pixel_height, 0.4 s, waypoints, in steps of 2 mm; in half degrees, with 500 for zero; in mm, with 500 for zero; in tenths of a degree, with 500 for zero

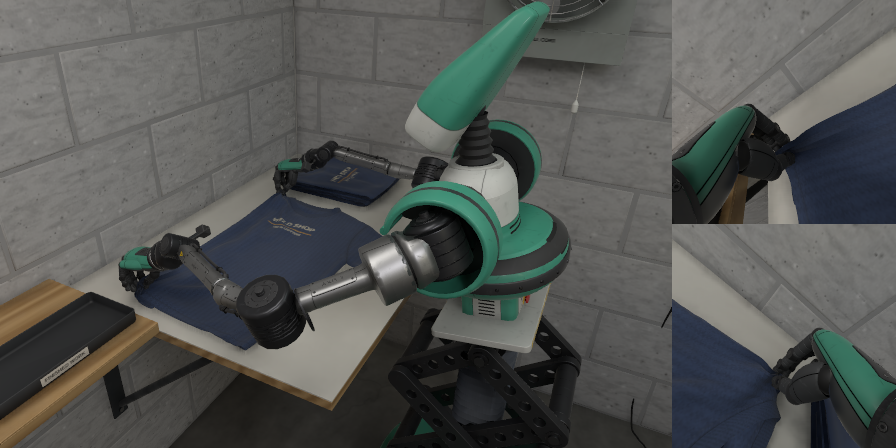R -169 716 1580, -28 95 12, -88 -30 37, 0, tips 18 39 124, 23 53 126, 8 52 127, -13 47 122, -27 49 110. L -450 717 1046, -26 95 17, 84 31 -44, 0, tips 16 -38 124, 20 -54 126, 4 -53 125, -13 -47 122, -27 -49 110. Base. Camera 1563, 1 47 88, 100 -1 0

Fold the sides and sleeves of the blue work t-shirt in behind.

R279194415500500500500t503538478i496474487m497487492r500500500l500500500 L141286414500500500499t506461477i499526487m501510494r500500500l500500500
